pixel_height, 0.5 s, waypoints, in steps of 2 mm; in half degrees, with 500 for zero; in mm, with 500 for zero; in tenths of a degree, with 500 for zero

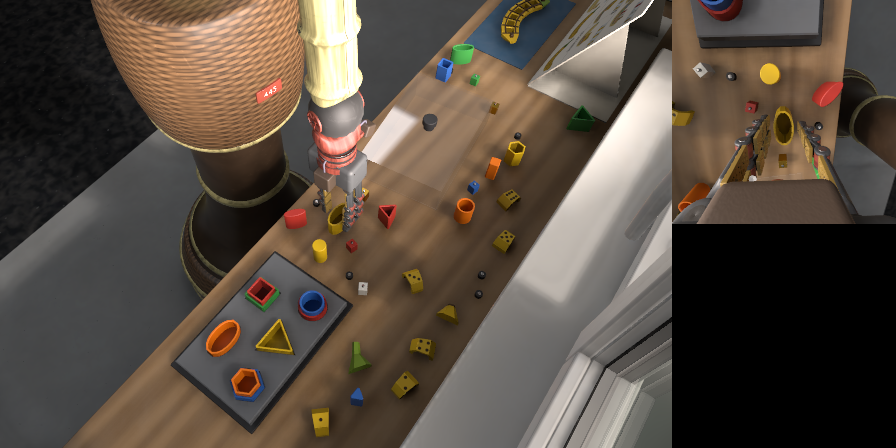R -13 877 562, 0 100 0, -81 0 59, 44. Base. Camera 1684, -2 85 52, 100 2 0

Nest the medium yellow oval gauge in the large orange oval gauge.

R338210404500499500459
